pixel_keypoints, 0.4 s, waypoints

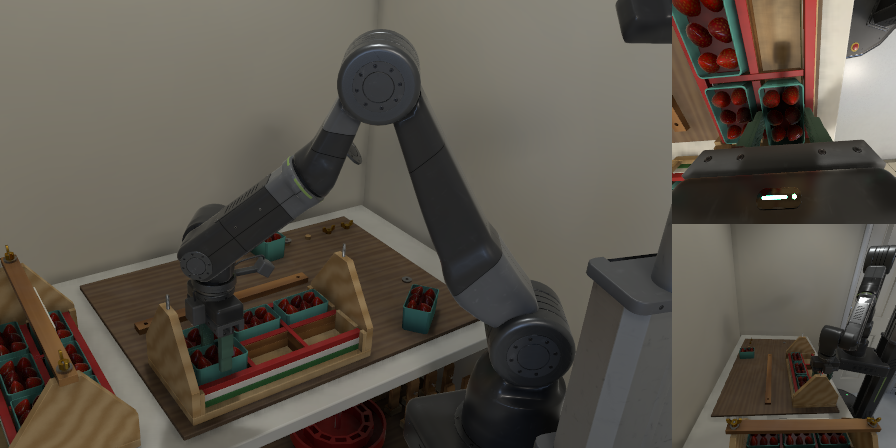R -198 214 1200, -5 89 45, 57 40 -72, 55. Base. Camera 834, 5 -89 -45

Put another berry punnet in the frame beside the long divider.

R379608504369678508393720499
